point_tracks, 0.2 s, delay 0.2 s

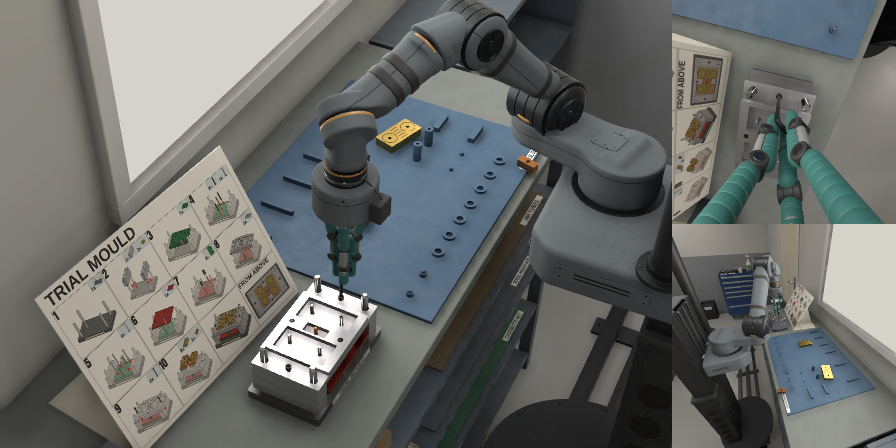R 13 75 1664, -1 74 67, 89 -30 34, 9. Base. Camera 1331, -1 -74 -67
0: (344.0, 214.0, 1.583)
1: (335.0, 273.3, 1.659)
2: (351.1, 267.5, 1.669)
base: (0.000, 0.000, 0.000)

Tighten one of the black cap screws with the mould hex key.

0: (334.5, 213.6, 1.586)
1: (328.5, 267.6, 1.670)
2: (339.7, 271.6, 1.664)
